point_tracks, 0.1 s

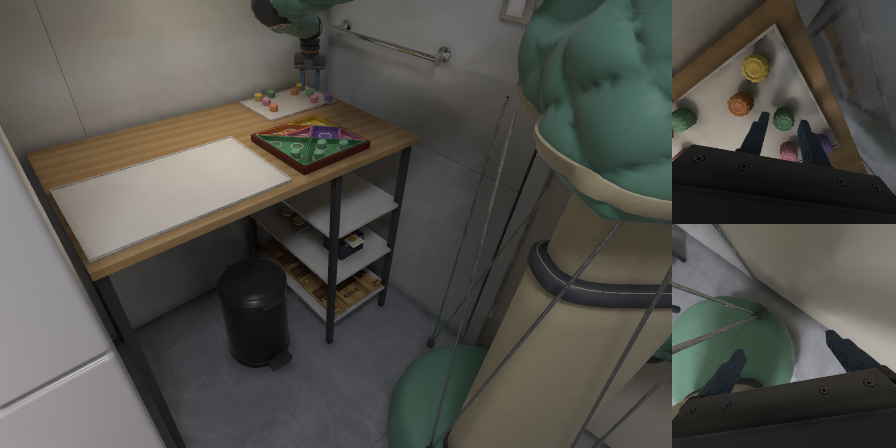R 727 382 1108, -4 48 88, 100 5 2, 110. L -98 -517 1485, -4 79 62, 100 6 -2, 40. Base. Camera 1405, 4 -79 -62
0: (621.7, 350.1, 1.003)
1: (570.0, 357.4, 1.107)
2: (615.3, 359.2, 1.110)
10: (308.9, 52.9, 1.412)
11: (317.1, 86.8, 1.485)
12: (301.1, 86.0, 1.486)
base: (0.000, 0.000, 0.000)

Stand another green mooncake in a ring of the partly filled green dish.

0: (621.8, 350.3, 1.003)
1: (570.0, 357.5, 1.107)
2: (615.4, 359.3, 1.109)
10: (308.9, 54.0, 1.414)
11: (317.0, 87.7, 1.487)
12: (301.1, 86.9, 1.488)
